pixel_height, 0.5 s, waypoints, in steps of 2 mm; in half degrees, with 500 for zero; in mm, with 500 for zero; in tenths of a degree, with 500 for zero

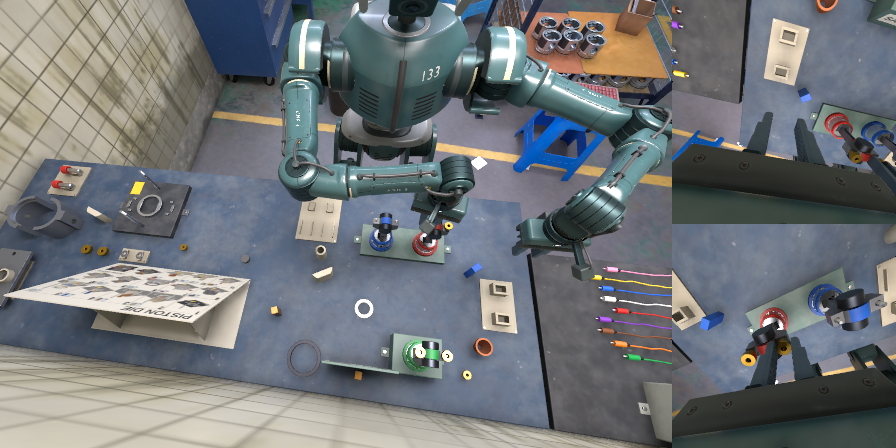R 207 699 319, -1 100 0, -95 -1 32, 20. L 407 664 226, 1 100 1, -99 1 13, 32. Base. Camera 1697, -3 91 41, 100 4 0

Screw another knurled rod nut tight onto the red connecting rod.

R427221499500608499495 L525250517 B500500500
